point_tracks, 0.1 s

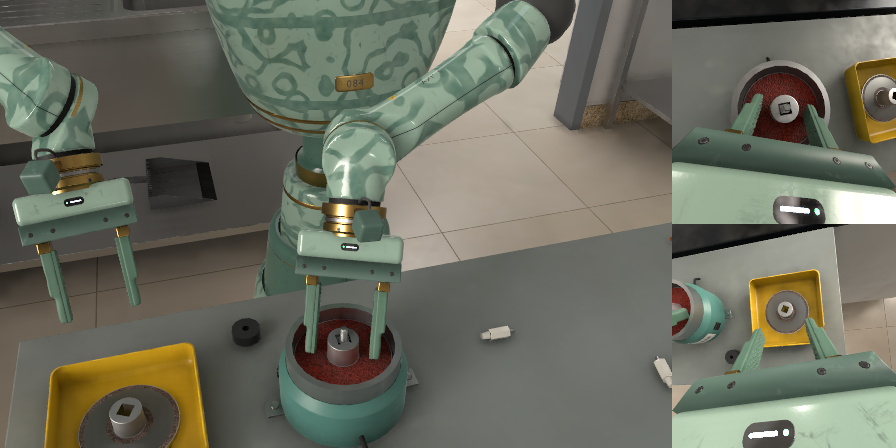R -246 81 686, 20 98 8, -93 22 -29, 58. L 8 130 715, -8 100 3, -99 -8 8, 58. Camera 620, 1 -80 -61
0: (71.6, 188.2, 0.677)
1: (136.6, 291.8, 0.698)
2: (59.4, 310.7, 0.675)
10: (351.2, 232.4, 0.711)
11: (306.7, 339.0, 0.718)
12: (378.0, 346.0, 0.712)

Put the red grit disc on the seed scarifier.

0: (71.4, 188.1, 0.676)
1: (136.5, 291.8, 0.697)
2: (59.2, 310.7, 0.674)
10: (351.3, 231.7, 0.711)
11: (306.5, 338.2, 0.718)
12: (377.9, 345.3, 0.712)
